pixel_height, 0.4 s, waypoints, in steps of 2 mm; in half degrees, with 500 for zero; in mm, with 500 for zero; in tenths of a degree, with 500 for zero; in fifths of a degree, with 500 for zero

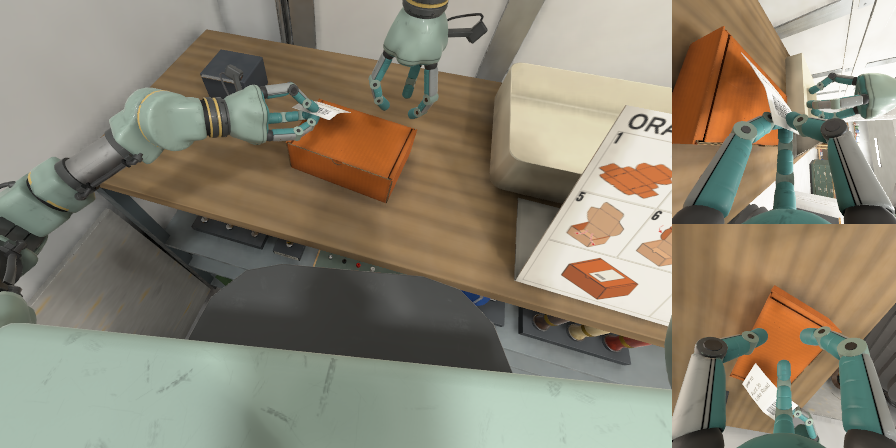R 119 354 458, 0 100 0, -43 0 -90, 43, tips 0 -30 146, 25 15 147, -26 15 147. L -46 371 443, 87 29 40, 16 -93 33, 0, tips 0 11 146, 4 -1 146, -6 -2 146. Base. Head 5 60. Camera 1358, 0 87 50, 100 0 0

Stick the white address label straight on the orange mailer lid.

R401100503500500499501t500500500i500500500m499500500 L344129488497500501503t500488493i483508488m516508489 B500500500
